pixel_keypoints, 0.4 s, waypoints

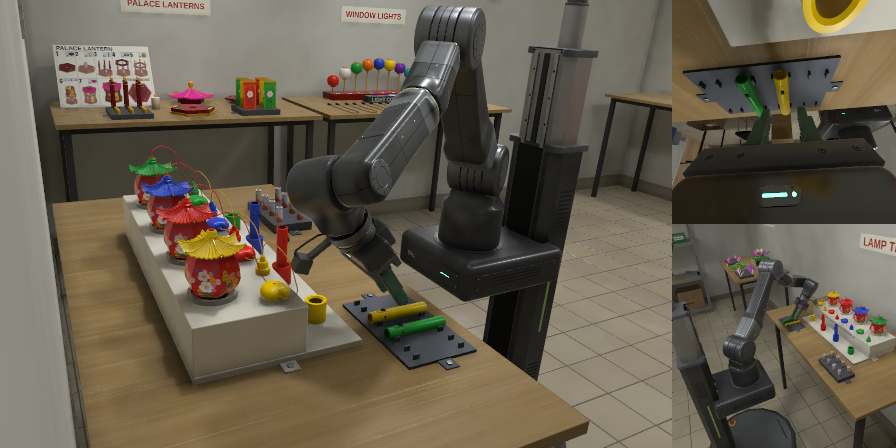R 88 103 905, 48 69 54, -45 -33 83, 38. Base. Camera 460, 5 -94 -34

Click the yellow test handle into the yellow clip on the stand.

R518546512
